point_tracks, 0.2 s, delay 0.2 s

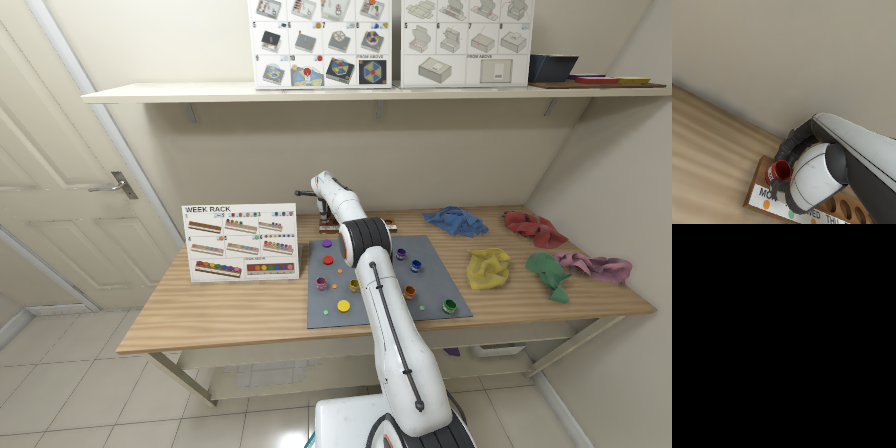R -51 -33 1110, 0 78 63, 11 -63 77, 28, tips 23 42 176, 34 92 178, 9 91 178, -14 61 79, -31 60 72. Base. Camera 736, 0 -78 -63
0: (324.1, 195.6, 1.034)
1: (324.0, 219.2, 1.091)
2: (325.5, 213.4, 1.128)
3: (0.023, 0.042, 0.176)
4: (0.034, 0.092, 0.178)
5: (0.009, 0.091, 0.178)
6: (-0.014, 0.061, 0.079)
7: (-0.031, 0.060, 0.072)
base: (0.000, 0.000, 0.000)

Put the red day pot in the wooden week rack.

0: (324.2, 197.2, 1.039)
1: (324.3, 219.7, 1.102)
2: (325.3, 215.6, 1.128)
3: (0.024, 0.055, 0.172)
4: (0.033, 0.086, 0.176)
5: (0.009, 0.084, 0.175)
